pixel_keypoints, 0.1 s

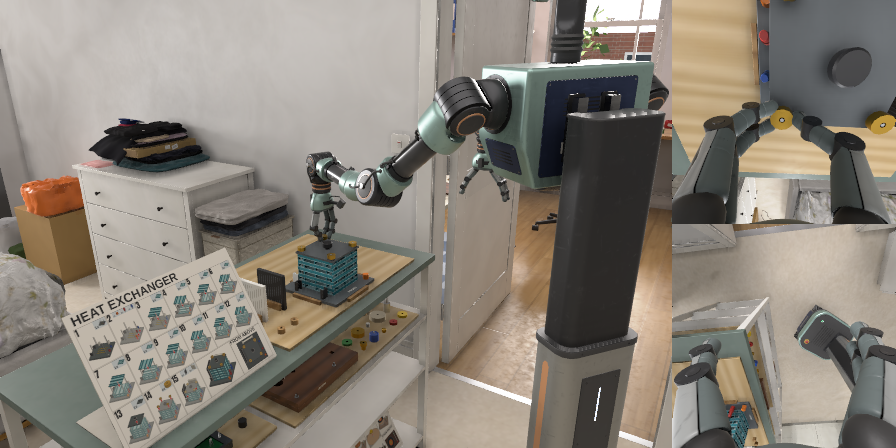R 508 -103 1834, 4 94 33, 79 18 -59, 126, tips 0 -80 143, 12 78 144, -12 79 144. L -41 37 1706, 3 94 34, -58 29 -76, 14, tips 0 16 144, 12 -14 145, -12 -16 146. Base. Camera 759, -3 -94 -33

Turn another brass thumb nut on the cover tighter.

R647403500626450500666459500t500501500i500500500m500500500 L485462500482519498491512502t500503500i500498500m500497500 B500500500
